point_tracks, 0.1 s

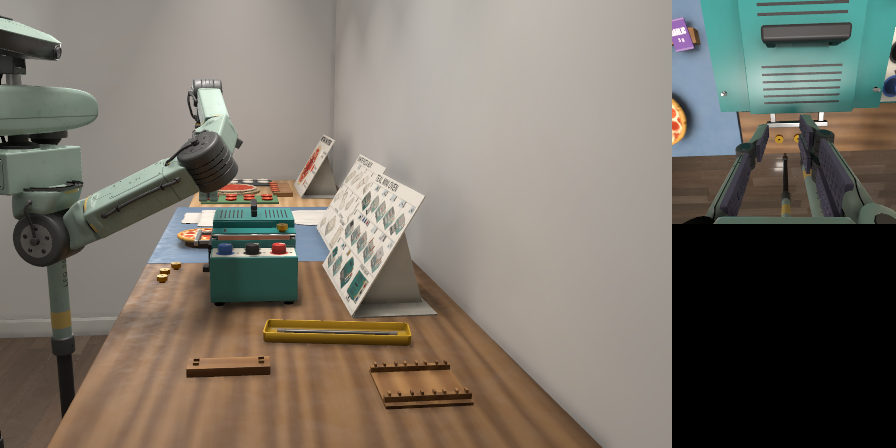R -319 -79 1626, -2 98 20, 10 20 -97, 38. Base. Camera 473, 2 -98 -20
0: (207.3, 143.8, 1.602)
1: (209.4, 189.9, 1.654)
2: (207.3, 193.5, 1.598)
base: (0.000, 0.000, 0.000)

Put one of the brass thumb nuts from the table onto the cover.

0: (192.4, 150.8, 1.634)
1: (190.3, 196.0, 1.683)
2: (197.1, 199.5, 1.633)
